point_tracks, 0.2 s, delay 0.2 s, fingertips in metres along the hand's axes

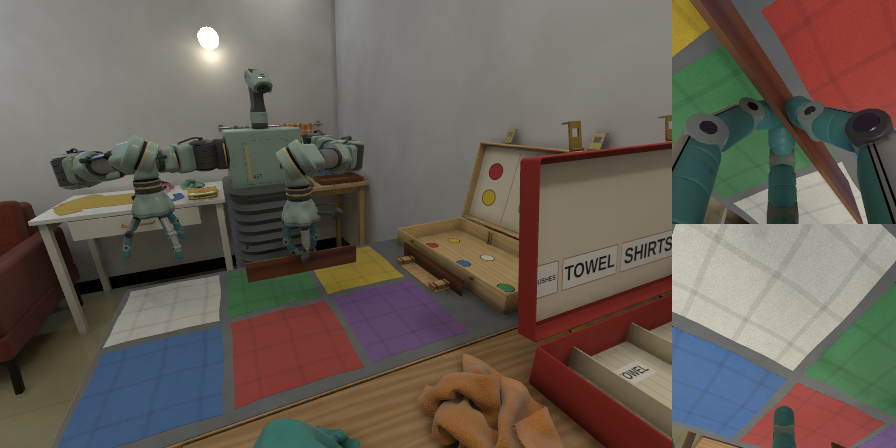R -455 60 809, 3 94 34, 92 -16 36, 142, tips 0 -82 147, 71 41 147, -71 41 147. L -81 80 776, 4 94 34, 31 32 -90, 0, tips 0 9 146, 4 -5 146, -6 -5 145. Base. Camera 484, -3 -94 -34
0: (151.2, 201.8, 0.768)
1: (126.3, 251.8, 0.780)
2: (195.4, 240.0, 0.839)
3 thumb: (0.000, -0.082, 0.147)
4 index: (0.071, 0.041, 0.147)
5 middle: (-0.071, 0.041, 0.147)
10: (299.3, 209.3, 0.735)
11: (303.7, 256.2, 0.767)
12: (302.0, 253.0, 0.785)
13 thumb: (0.000, 0.009, 0.146)
14 index: (0.004, -0.005, 0.146)
15 middle: (-0.006, -0.005, 0.145)
base: (0.000, 0.000, 0.000)

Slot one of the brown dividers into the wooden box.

0: (151.5, 201.9, 0.768)
1: (126.5, 251.8, 0.780)
2: (195.6, 240.1, 0.838)
10: (299.4, 209.4, 0.735)
11: (304.9, 258.3, 0.756)
12: (301.2, 251.2, 0.795)
13 thumb: (0.000, -0.014, 0.131)
14 index: (-0.020, 0.012, 0.123)
15 middle: (0.018, 0.010, 0.125)
base: (0.024, 0.110, -0.025)
